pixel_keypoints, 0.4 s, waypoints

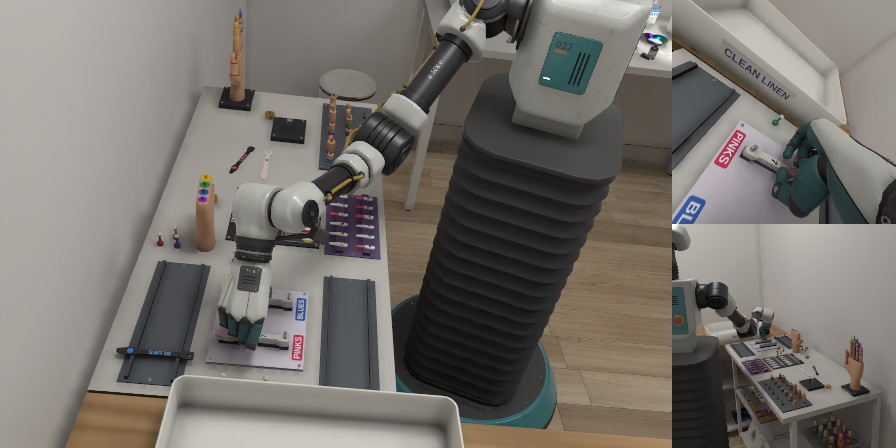R -137 189 1067, -11 77 62, -7 62 -78, 4, tips 17 33 106, 18 61 108, 7 44 73, -10 41 63, -22 40 57. Base. Camera 854, 11 -77 -63

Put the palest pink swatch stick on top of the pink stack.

R423538520421607520421626517t500500500i500500500m500500501r500500503l500500501 B500500500
